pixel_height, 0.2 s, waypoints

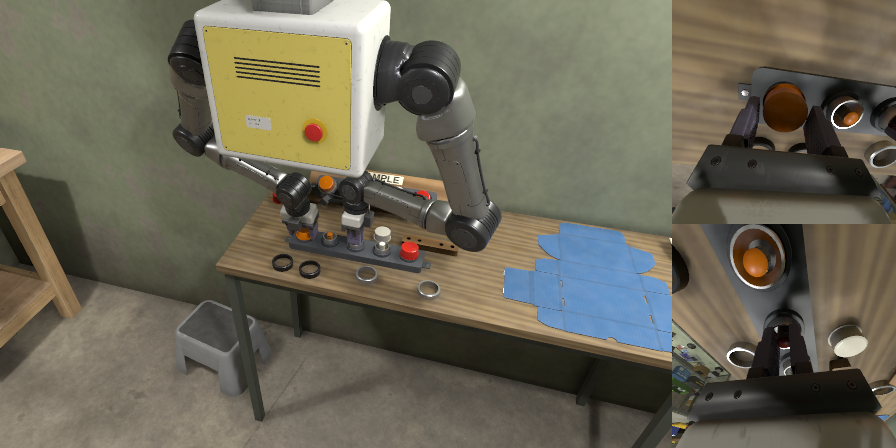R 47 856 1054, 0 100 0, 36 0 93, 16. L -105 858 1090, 8 97 24, 95 0 -32, 56. Base. Camera 914, -1 61 79, 100 1 0

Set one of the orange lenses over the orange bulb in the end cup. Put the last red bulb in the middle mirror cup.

R355237056500500500515 L303229056500500500505 B500500500
